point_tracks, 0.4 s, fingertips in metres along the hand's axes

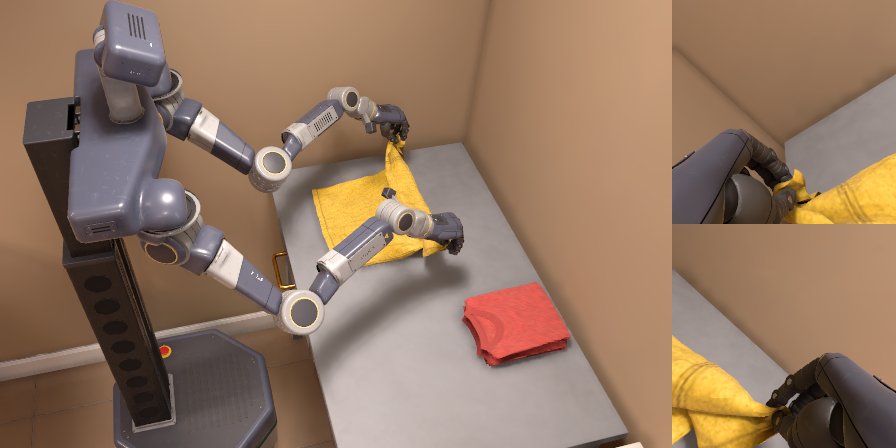R 270 47 1652, 22 60 77, 89 -45 10, 0, tips 17 47 121, 27 55 126, 3 50 125, -12 47 122, -27 49 110. L 173 -241 1921, 22 60 77, -90 42 -7, 0, tips 16 -46 121, 20 -61 126, 5 -57 125, -13 -52 122, -27 -54 109. Base. Camera 2180, 0 -68 -73
0: (440.0, 212.6, 1.559)
1: (441.1, 244.0, 1.651)
2: (448.2, 240.4, 1.653)
3 thumb: (0.017, 0.047, 0.121)
4 index: (0.027, 0.055, 0.126)
5 middle: (0.003, 0.050, 0.125)
6 ring: (-0.012, 0.047, 0.122)
7 little: (-0.027, 0.049, 0.110)
10: (388.8, 108.2, 1.829)
11: (392.4, 140.4, 1.921)
12: (398.7, 137.5, 1.922)
13 thumb: (0.016, -0.046, 0.121)
14 index: (0.020, -0.061, 0.126)
15 middle: (0.005, -0.057, 0.125)
16 ring: (-0.013, -0.052, 0.122)
17 little: (-0.027, -0.054, 0.109)
base: (0.000, 0.000, 0.000)

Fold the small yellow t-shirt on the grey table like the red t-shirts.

0: (438.0, 211.8, 1.556)
1: (439.4, 243.4, 1.648)
2: (446.5, 239.7, 1.650)
3 thumb: (0.018, 0.068, 0.110)
4 index: (0.019, 0.036, 0.117)
5 middle: (0.004, 0.043, 0.121)
10: (387.0, 107.4, 1.826)
11: (390.9, 139.6, 1.918)
12: (397.1, 136.7, 1.919)
13 thumb: (0.018, -0.066, 0.111)
14 index: (0.020, -0.042, 0.118)
15 middle: (0.005, -0.050, 0.121)
16 ring: (-0.013, -0.053, 0.122)
base: (-0.001, 0.001, -0.001)
